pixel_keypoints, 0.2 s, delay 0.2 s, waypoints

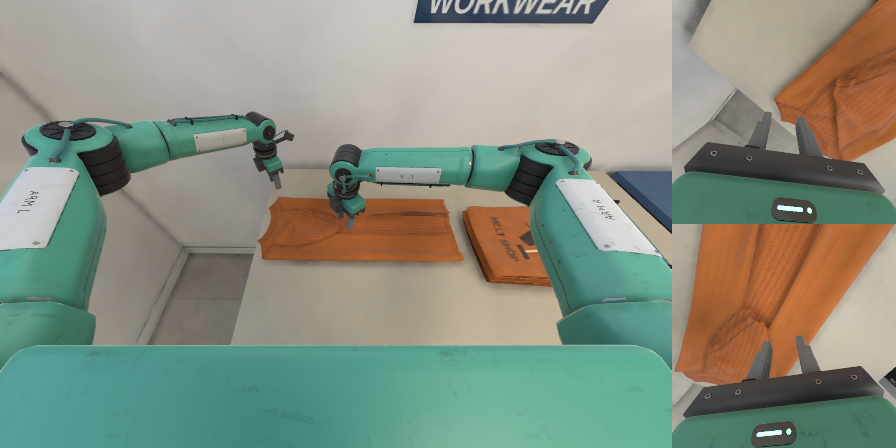R 28 -12 686, 1 60 80, 61 63 -48, 36. L -218 -151 804, 0 58 81, 55 68 -48, 37. Base. Head 0 53. Camera 662, 0 -60 -80

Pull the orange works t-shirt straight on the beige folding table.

R482459479477492481494508484 L430396511443445508433432508 B500500500 E500500
